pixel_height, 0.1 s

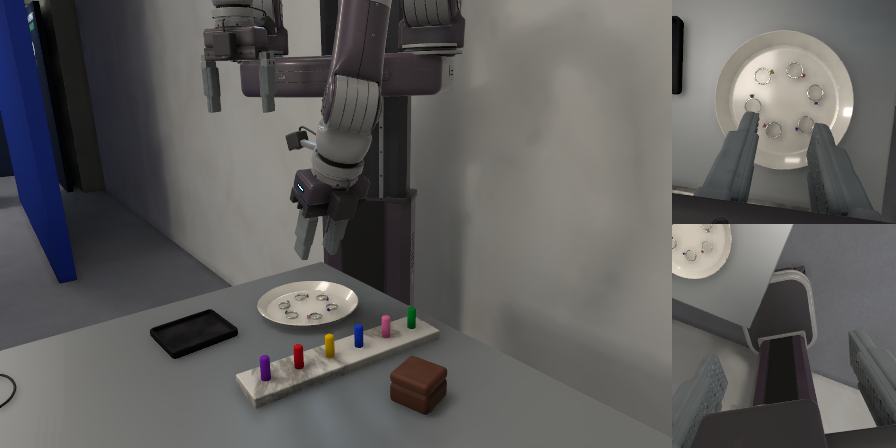R -164 52 887, 0 100 0, -95 0 33, 94. L -36 248 710, -24 92 29, 85 5 53, 38. Camera 366, -1 29 96, 100 3 0

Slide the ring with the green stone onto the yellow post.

R240104314 L300262092506484504500
